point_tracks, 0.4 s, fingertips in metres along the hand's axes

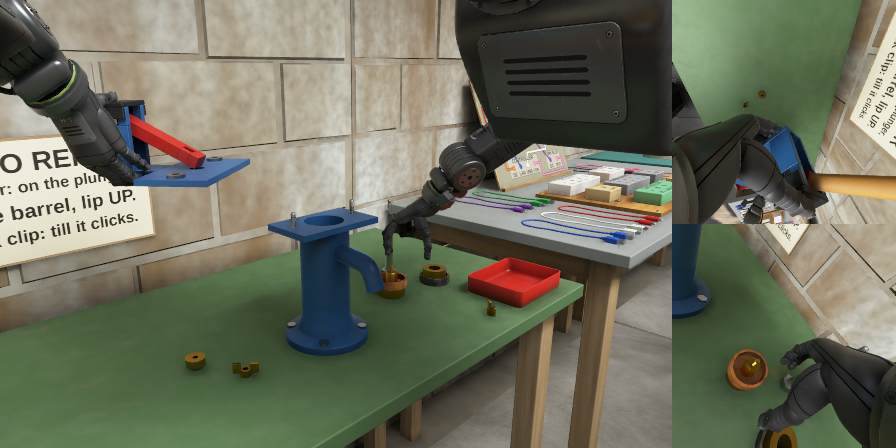R 144 55 1027, 2 96 27, -88 -11 46, 67, tips 12 0 104, 20 80 105, 5 81 105, -8 33 56, -18 32 50. L -279 -112 659, 15 -20 97, -11 -98 -19, 81, tips 13 10 103, 19 -95 102, 4 -94 105, -9 -96 100, -24 -82 89. Base. Camera 414, -2 -96 -27
0: (408.2, 191.8, 0.994)
1: (428.1, 253.7, 1.006)
2: (386.8, 247.7, 1.047)
3 thumb: (0.012, 0.000, 0.104)
4 index: (0.020, 0.080, 0.105)
5 middle: (0.005, 0.081, 0.105)
6 ring: (-0.008, 0.033, 0.056)
7 little: (-0.018, 0.032, 0.050)
10: (54.4, 140.4, 0.543)
11: (110.0, 95.7, 0.649)
12: (125.2, 174.7, 0.668)
13 thumb: (0.013, 0.010, 0.103)
14 index: (0.019, -0.095, 0.102)
15 middle: (0.004, -0.094, 0.105)
16 ring: (-0.009, -0.096, 0.100)
17 little: (-0.024, -0.082, 0.089)
base: (0.000, 0.000, 0.000)

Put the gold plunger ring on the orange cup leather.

0: (435.3, 197.5, 1.038)
1: (452.2, 256.4, 1.052)
2: (415.4, 251.1, 1.089)
3 thumb: (0.012, 0.004, 0.104)
4 index: (0.020, 0.076, 0.105)
5 middle: (0.005, 0.077, 0.105)
6 ring: (-0.008, 0.034, 0.055)
7 little: (-0.018, 0.033, 0.049)
10: (55.4, 137.7, 0.542)
11: (110.3, 94.4, 0.649)
12: (126.6, 170.7, 0.667)
13 thumb: (0.016, -0.033, 0.103)
14 index: (0.016, -0.048, 0.106)
15 middle: (0.004, -0.062, 0.105)
16 ring: (-0.010, -0.074, 0.105)
